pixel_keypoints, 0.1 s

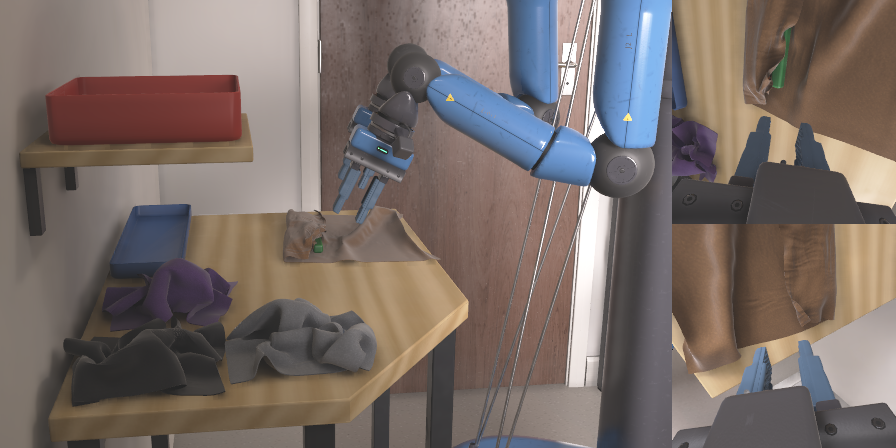R 31 -86 1540, -43 87 23, -90 -41 -14, 30. L 22 -23 1301, -43 87 23, 90 41 13, 28. Base. Camera 402, 0 -96 -27

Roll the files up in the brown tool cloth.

R550341496535440496508422496 L555373504537487505506467504 B500500500
